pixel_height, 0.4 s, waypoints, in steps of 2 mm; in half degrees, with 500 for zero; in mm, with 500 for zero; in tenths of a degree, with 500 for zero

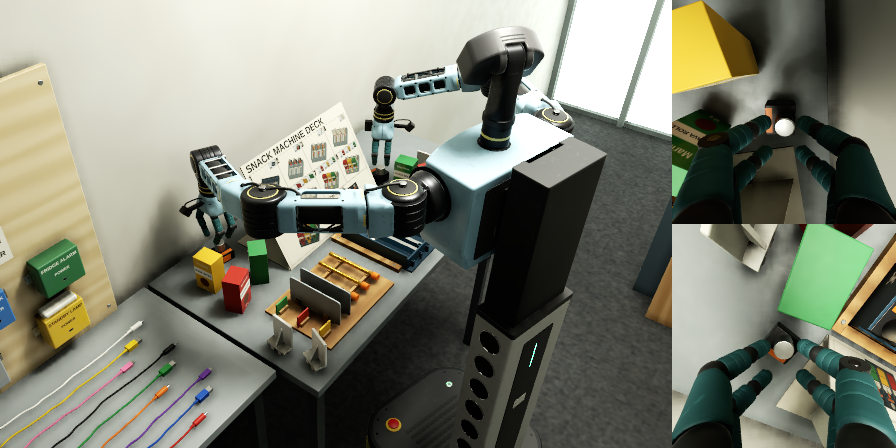R 145 1062 1638, 0 100 0, -12 0 -99, 26, tips 19 -21 131, 19 21 131, -19 21 131, -19 -21 131. L -299 1063 1278, 0 100 0, -69 0 72, 25, tips 19 21 131, 19 -21 131, -19 -21 131, -19 21 131. Base. Camera 1948, 0 63 78, 100 -1 0

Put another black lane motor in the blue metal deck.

R380156443500500500501i500500500m500500500r500500500 L218240428500500500501t500500500i500500500m500500500r500500500 B500500500
